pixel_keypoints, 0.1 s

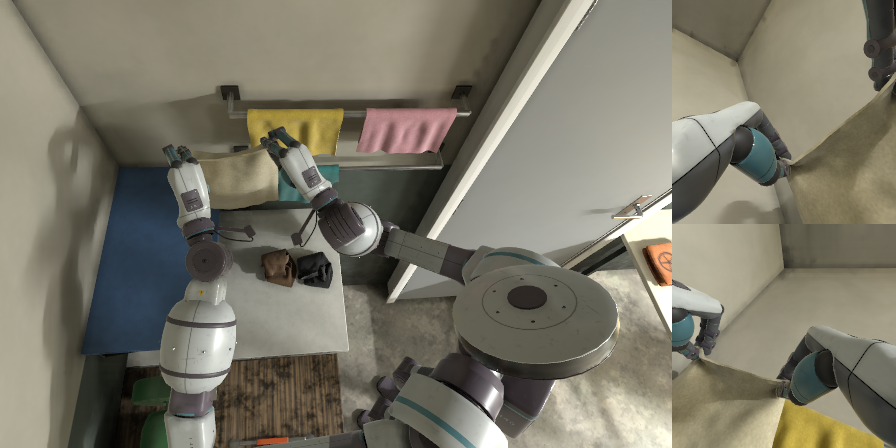R -153 -182 922, -63 -55 54, -8 -65 -76, 0, tips 20 47 154, 27 65 155, 6 62 153. L -343 -154 890, -44 -65 62, 4 68 73, 0, tips 16 -44 153, 26 -63 155, 5 -61 155. Base. Camera 2227, 8 -48 -87

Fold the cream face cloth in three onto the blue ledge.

R464418499435387502433373496t506530487i502477490m501494497 L358443498348401498345390498t508472489i502519492m502510495
